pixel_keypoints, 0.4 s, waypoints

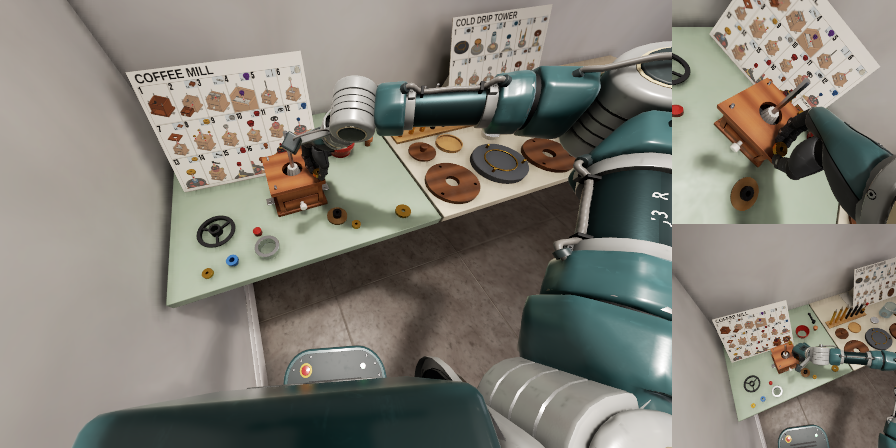R -44 -129 545, 0 55 84, -56 -69 45, 16, tips 16 31 124, 24 61 125, 7 62 125, -10 43 56, -22 42 51. Base. Camera 514, 0 -54 -84

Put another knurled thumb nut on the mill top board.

R477355508483425512479418500t501516495i498491497m499492497r501499501l501499500 B500500500
